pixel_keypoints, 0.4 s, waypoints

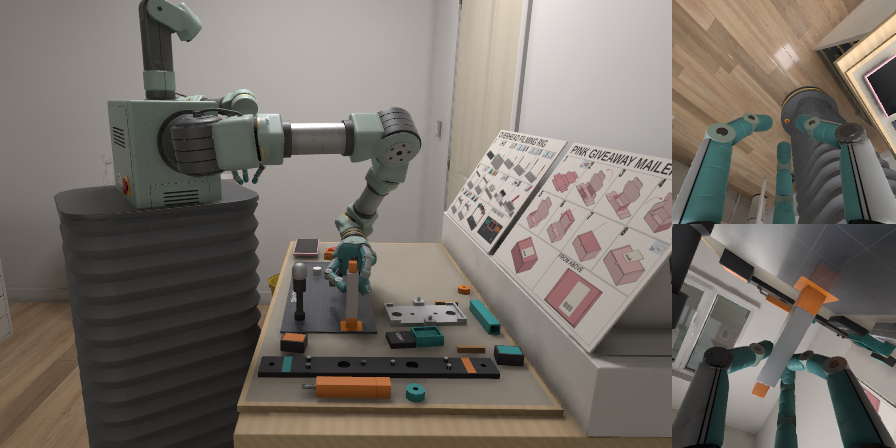R 38 125 934, -2 50 -86, 100 1 -2, 15, tips 0 -21 145, 0 11 140, -10 11 143. L -291 -146 1546, -1 97 25, 98 6 -19, 32, tips 0 24 147, 21 -12 146, -21 -12 147. Base. Camera 455, 1 -97 -25

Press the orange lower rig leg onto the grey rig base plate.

R518536497509586497531587497t500534479i480478475m530477471 L410377500417432501405431499t500499499i500500500m500500500 B500500500
